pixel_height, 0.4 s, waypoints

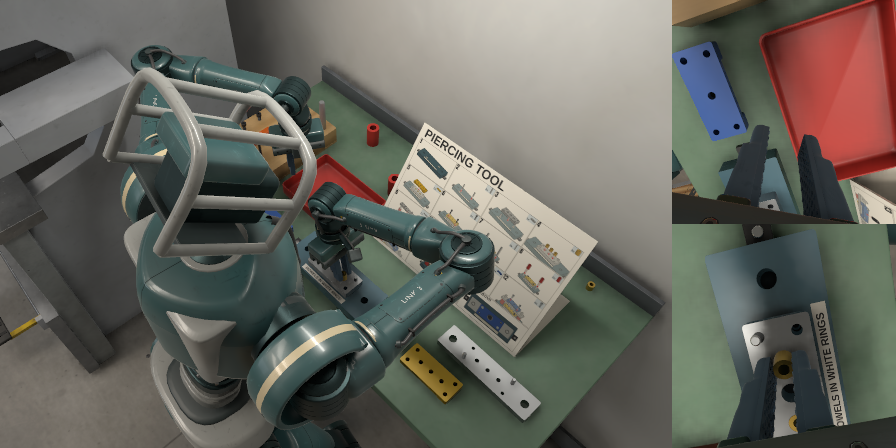R -12 1099 696, 12 99 -13, -74 0 -68, 14. L -104 1008 917, 0 100 1, 98 -1 21, 24. Base. Camera 1160, -2 80 60, 100 2 0

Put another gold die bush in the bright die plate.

R341271059508500507486 L299166152
